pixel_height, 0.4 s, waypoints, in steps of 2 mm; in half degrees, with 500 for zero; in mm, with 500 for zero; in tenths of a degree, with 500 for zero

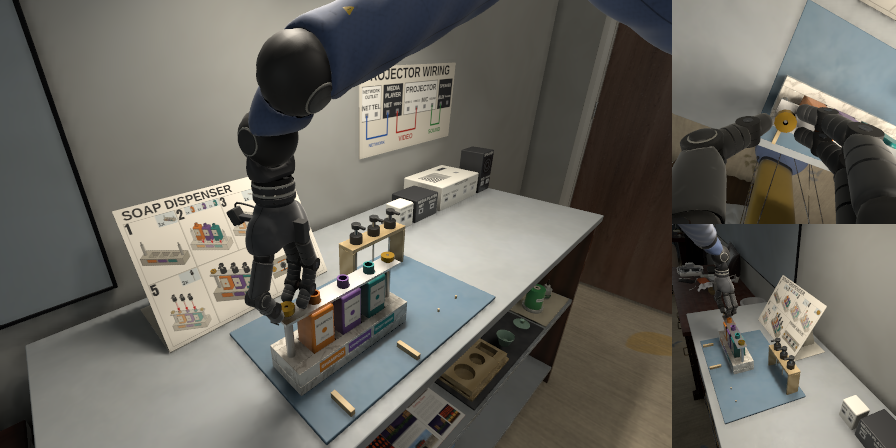R -91 350 460, 0 100 0, 47 0 88, 27, tips 0 -26 176, 15 24 178, -15 24 178. Base. Camera 1341, -1 42 91, 100 3 0

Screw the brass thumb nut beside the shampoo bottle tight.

R286303494500425500499t500502500i500498500m500498500 B500501500
